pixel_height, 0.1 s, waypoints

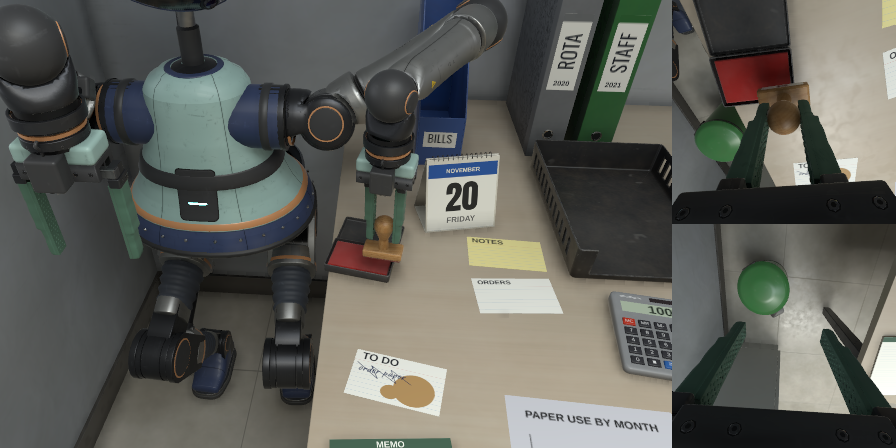R -272 408 476, 0 100 0, 100 0 -8, 80. L 74 545 665, 1 100 0, 96 -1 -30, 29. Camera 636, 0 62 78, 100 0 0

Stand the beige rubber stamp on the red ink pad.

R094244228 L367226085501503501471
